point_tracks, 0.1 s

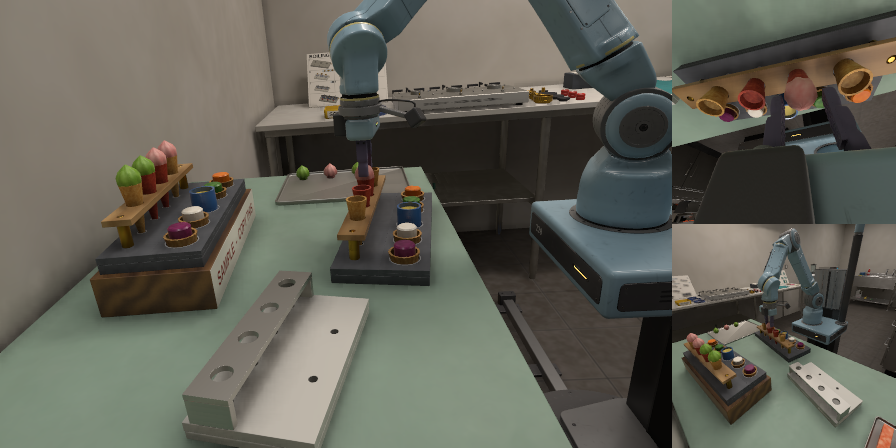R 47 -94 784, 8 93 37, 20 -38 91, 38. Base. Camera 1186, -8 -93 -37
0: (358.4, 94.7, 0.740)
1: (360.2, 172.3, 0.757)
2: (365.1, 163.2, 0.810)
base: (0.000, 0.000, 0.000)

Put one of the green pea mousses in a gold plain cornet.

0: (357.6, 80.2, 0.733)
1: (359.3, 158.8, 0.751)
2: (364.3, 150.5, 0.804)
